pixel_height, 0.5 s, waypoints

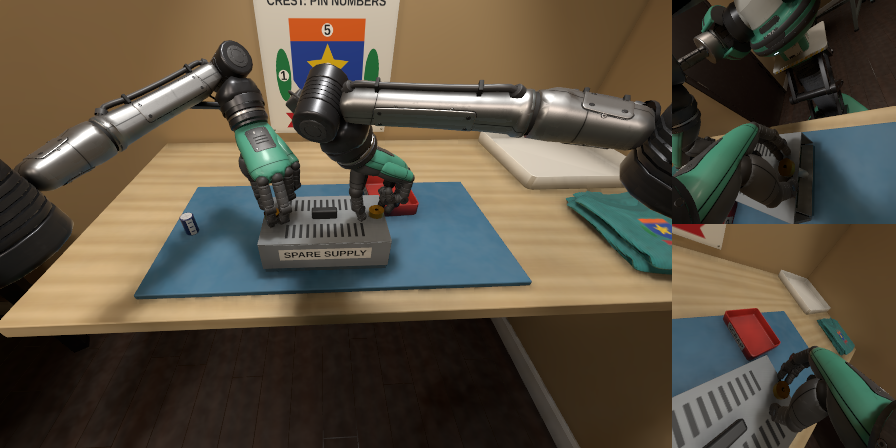R 68 294 387, 1 100 0, 84 -1 54, 35, tips 15 22 124, 24 71 125, 6 72 125, -10 40 66, -22 39 60. L -111 294 378, 1 100 1, -57 0 82, 35, tips 15 -22 124, 24 -71 125, 6 -72 125, -10 -40 66, -21 -40 60. Base. Head -3 33. Camera 393, 0 65 76, 100 -1 0

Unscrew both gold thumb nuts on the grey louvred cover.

R373208099500500500501t500500500i500501501m500500500r500500500l500500500 L269213093500499500501t501500500i500499500m500500500r500500500l500500500 B500501500
